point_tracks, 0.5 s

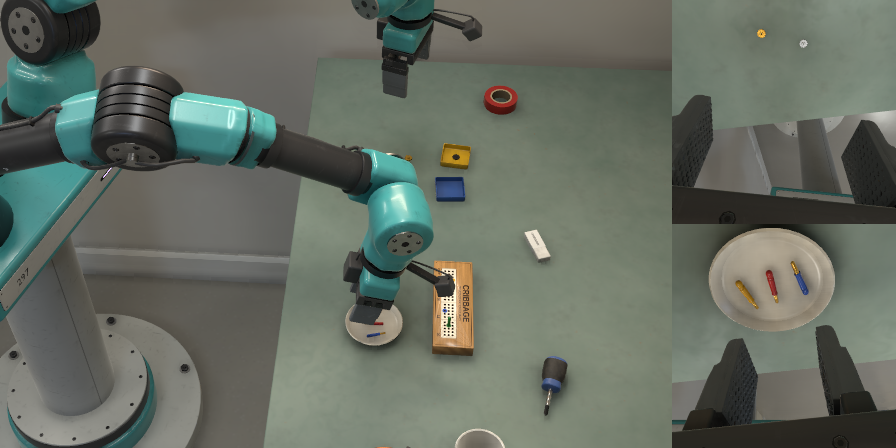R 42 118 1548, -25 64 73, -3 74 -67, 45. L 114 -251 1648, 2 67 74, -39 69 -61, 94. Camera 1297, -1 -67 -74
0: (385.4, 251.9, 1.461)
1: (362.9, 284.1, 1.570)
2: (362.4, 318.0, 1.527)
10: (408.6, 6.7, 1.559)
11: (393.1, 89.3, 1.613)
12: (417.8, 47.4, 1.683)

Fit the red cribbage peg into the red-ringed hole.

0: (385.7, 255.9, 1.469)
1: (363.2, 293.6, 1.570)
2: (363.1, 315.4, 1.542)
10: (408.6, 6.7, 1.559)
11: (393.1, 89.4, 1.613)
12: (417.7, 47.4, 1.683)
